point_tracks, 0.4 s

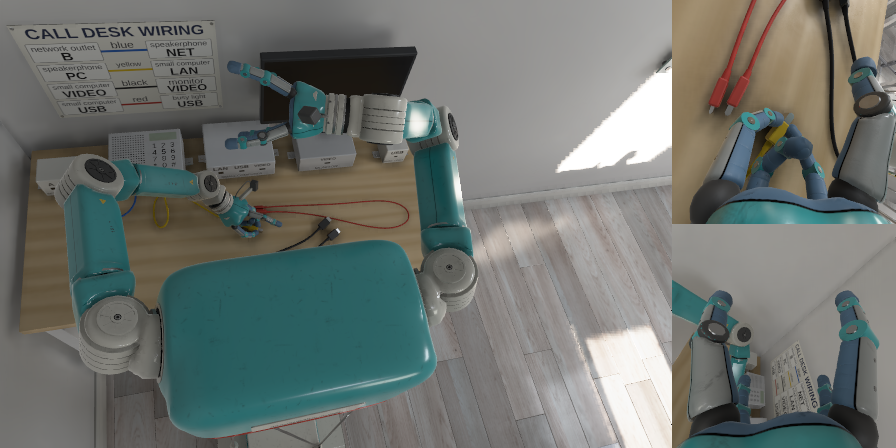R -142 -177 701, -100 -9 -4, 6 -87 48, 126, tips 0 -73 123, 72 0 123, 0 72 123, -72 0 123. L -219 12 1288, 50 48 72, 85 -11 -52, 53, tips 0 84 116, 10 0 122, 0 17 79, -10 0 122. Base. Camera 1196, 15 -44 -89
0: (320.0, 112.1, 0.706)
1: (231.8, 142.9, 0.665)
2: (246.9, 69.1, 0.736)
3: (0.000, -0.073, 0.123)
4: (0.072, 0.000, 0.123)
5: (0.000, 0.072, 0.123)
6: (-0.072, 0.000, 0.123)
10: (225.6, 204.9, 1.202)
11: (265.2, 225.9, 1.269)
12: (245.0, 228.6, 1.307)
13: (0.000, 0.084, 0.116)
14: (0.010, 0.000, 0.122)
15: (0.000, 0.017, 0.079)
16: (-0.010, 0.000, 0.122)
base: (0.000, 0.000, 0.000)

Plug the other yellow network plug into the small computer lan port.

0: (320.0, 112.1, 0.706)
1: (231.9, 143.0, 0.665)
2: (246.9, 69.3, 0.736)
10: (225.5, 204.1, 1.198)
11: (265.8, 225.1, 1.264)
12: (244.4, 228.0, 1.304)
13: (0.000, 0.087, 0.115)
14: (-0.009, 0.000, 0.110)
16: (0.010, 0.000, 0.109)
